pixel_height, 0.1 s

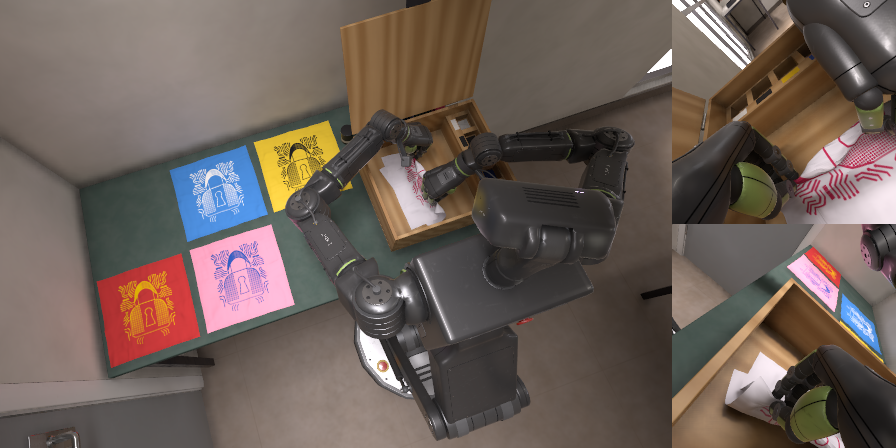R 245 1127 457, 0 100 1, -93 0 -37, 0, tips 18 40 122, 23 53 125, 5 45 124, -13 47 122, -27 49 109. L 200 1130 602, 0 100 0, -94 0 -33, 0, tips 15 -40 122, 22 -49 125, 3 -44 124, -12 -47 122, -28 -49 110. Base. Camera 1194, -3 95 32, 100 3 0

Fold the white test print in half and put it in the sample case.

R435199062500500500500t501527486i496481491m500494496r500500500l500500500 L416153060t504471485i497516491m502506496l500499500 B500500500
